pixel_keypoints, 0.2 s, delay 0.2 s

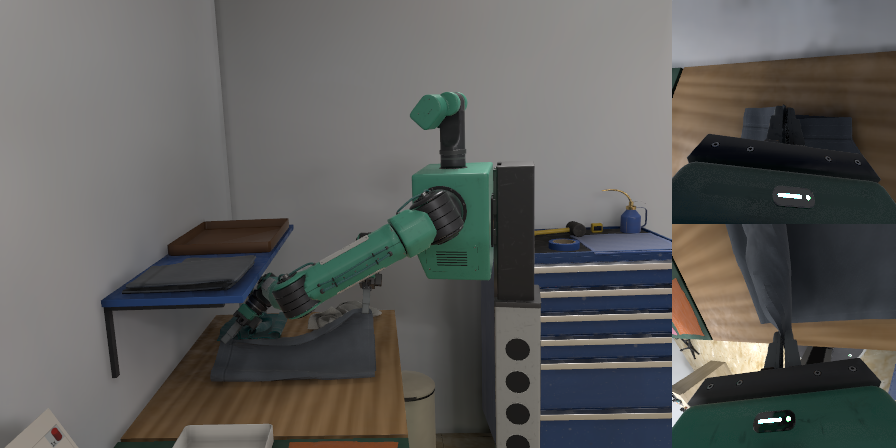R 91 265 1890, -7 97 -23, 8 24 97, 4. L -335 352 1875, -65 75 -9, 9 19 98, 5. Base. Camera 753, -5 -98 -18

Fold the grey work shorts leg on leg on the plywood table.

R530575533528630530529631525 L416624522394671519391670515 B500500500
